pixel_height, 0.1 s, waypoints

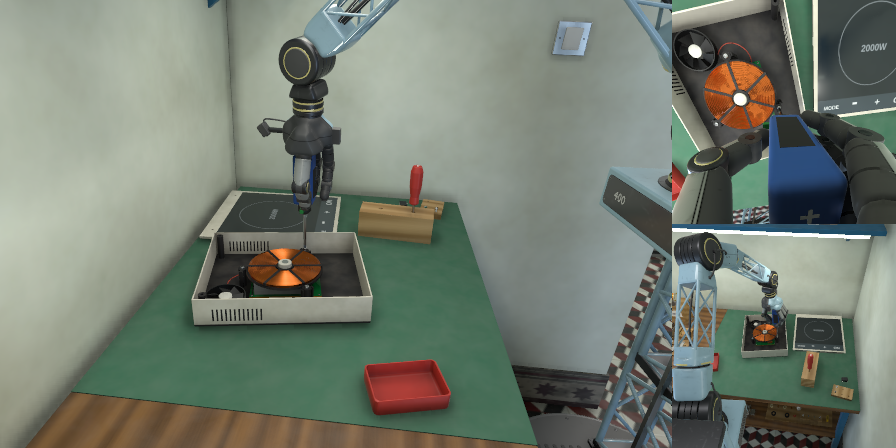R -43 370 922, 2 99 11, 20 -11 97, 36, tips 0 -28 175, 30 30 178, 0 31 178, -30 15 174. Base. Camera 557, 2 43 90, 100 -4 0

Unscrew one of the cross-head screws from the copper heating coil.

R308196180500500500486t500523492i500483495m500481495r500500500
